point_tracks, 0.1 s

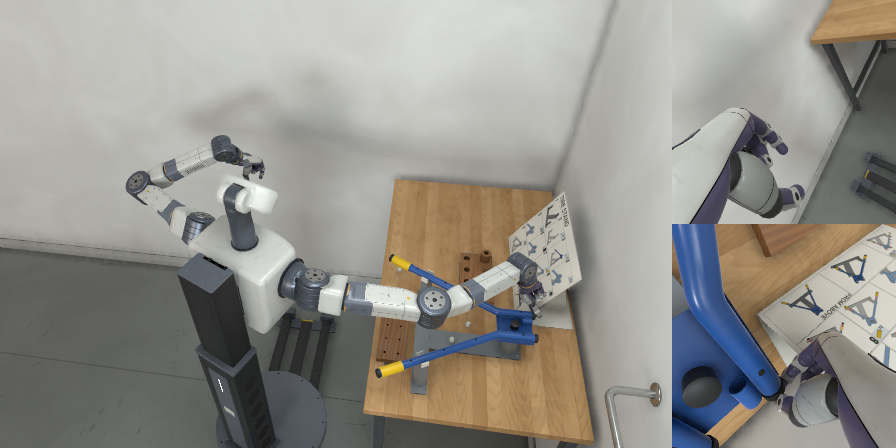R 647 290 1806, 45 89 9, 14 -17 97, 0, tips 11 40 123, 16 57 126, 6 44 66, -9 41 59, -21 40 53. L -305 -168 2114, 2 72 70, -68 52 -52, 24, tips 15 -19 124, 15 -74 125, 6 -43 74, -10 -40 66, -21 -39 60. Base. Camera 2425, -3 -72 -70
0: (519.8, 280.1, 1.795)
1: (536.2, 313.8, 1.797)
2: (534.9, 311.8, 1.816)
3: (0.011, 0.040, 0.123)
4: (0.016, 0.057, 0.126)
5: (0.006, 0.044, 0.066)
6: (-0.009, 0.041, 0.059)
7: (-0.021, 0.040, 0.053)
10: (250.0, 152.9, 2.030)
11: (249.7, 181.3, 2.103)
12: (258.5, 175.7, 2.125)
13: (0.015, -0.019, 0.124)
14: (0.015, -0.074, 0.125)
15: (0.006, -0.043, 0.074)
16: (-0.010, -0.040, 0.066)
17: (-0.021, -0.039, 0.060)
base: (0.000, 0.000, 0.000)

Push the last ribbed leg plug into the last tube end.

0: (521.1, 280.2, 1.794)
1: (538.0, 314.5, 1.789)
2: (535.8, 311.2, 1.821)
3: (0.015, 0.025, 0.124)
4: (0.015, 0.069, 0.126)
5: (0.006, 0.044, 0.071)
6: (-0.010, 0.041, 0.063)
7: (-0.021, 0.039, 0.058)
10: (249.8, 152.9, 2.030)
11: (249.5, 181.3, 2.102)
12: (258.4, 175.6, 2.125)
13: (0.015, -0.020, 0.124)
14: (0.015, -0.074, 0.126)
15: (0.006, -0.044, 0.074)
17: (-0.021, -0.039, 0.059)
